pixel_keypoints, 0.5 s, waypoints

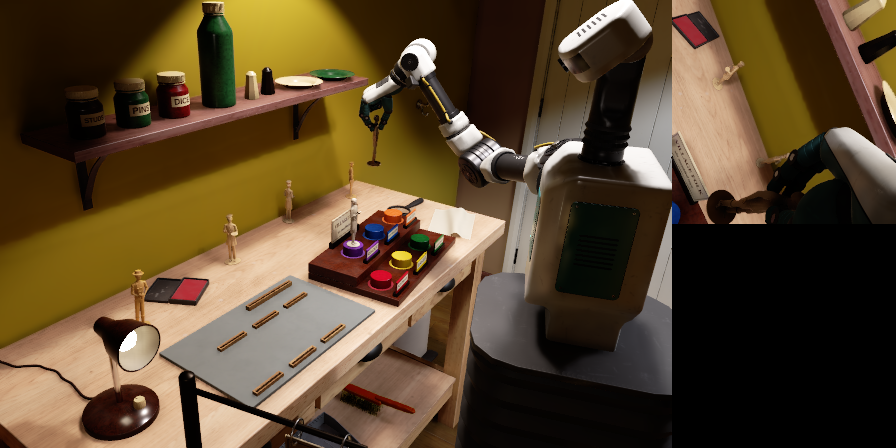R 109 -268 1576, 2 77 64, -100 -4 8, 7, tips 15 35 124, 24 57 126, 6 58 125, -10 43 55, -22 42 51. Base. Camera 1684, 2 -91 -42

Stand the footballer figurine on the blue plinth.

R535362540542418534535416537t503514496i498491497m500492497r500499500l501500500 B500500500
